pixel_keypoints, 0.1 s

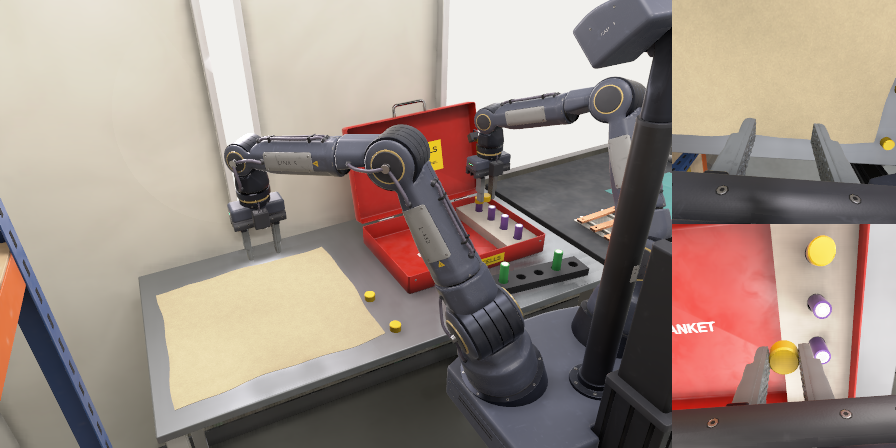R 418 -79 1449, 7 86 50, 93 -24 29, 26. L -157 56 1128, 8 86 50, 93 -25 27, 50. Base. Camera 826, -8 -86 -50

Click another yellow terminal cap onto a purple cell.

R657389520651449522656446517 L419465500 B500500500
